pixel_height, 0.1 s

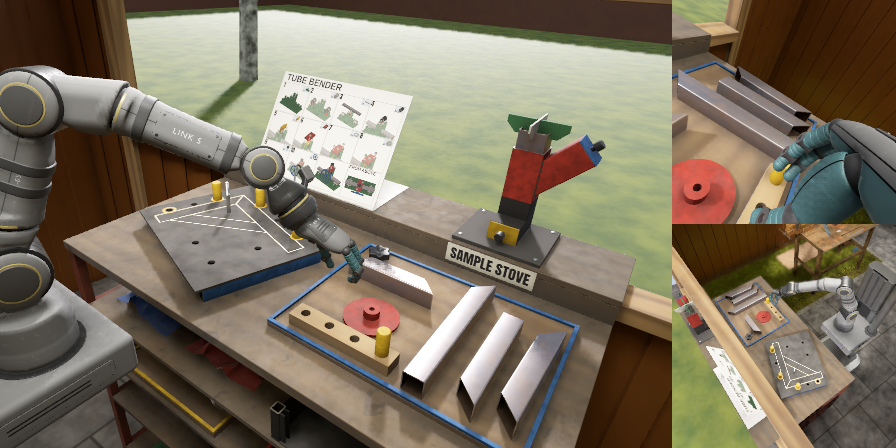R 28 446 654, 20 95 25, 79 0 -61, 36, tips 13 15 105, 18 64 105, 4 64 105. Base. Camera 604, 2 48 88, 100 -4 0

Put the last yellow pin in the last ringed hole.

R360295133506533493501t500500500 B500500500
